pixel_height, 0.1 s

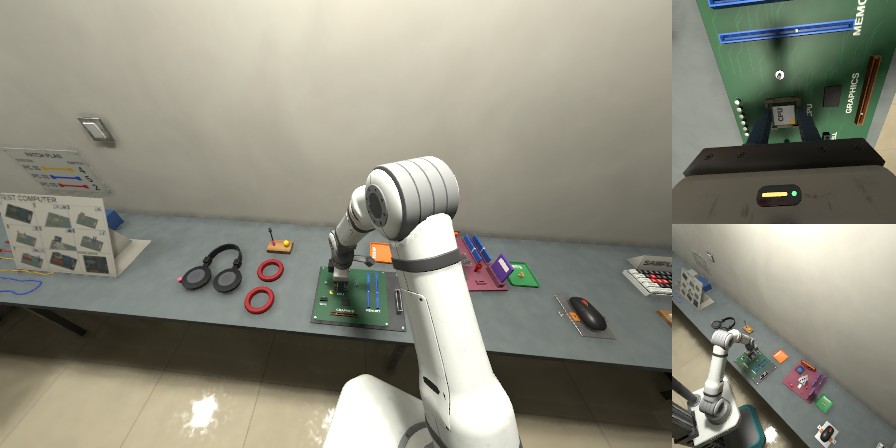R 20 703 448, 0 100 0, -10 0 -100, 37. Head 24 43. Camera 735, 0 68 73, 100 0 0

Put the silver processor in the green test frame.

R341282031500500500515
